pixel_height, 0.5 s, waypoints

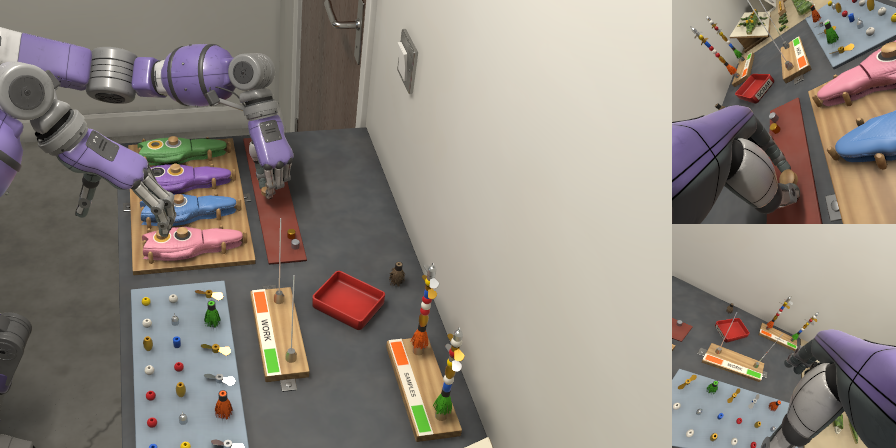R -245 786 929, 0 100 0, 100 0 -7, 96, tips 15 -12 123, 21 106 124, 4 106 125, -13 107 122. L -74 1046 1326, 0 100 0, -45 0 89, 6, tips 15 -31 124, 16 -60 125, 7 -44 69, -10 -40 61. Base. Camera 1088, 4 65 76, 100 -6 0

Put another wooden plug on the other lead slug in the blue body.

R124212302 L212176079500484500494t501488496i502511496m500500496r500500497 B500500500
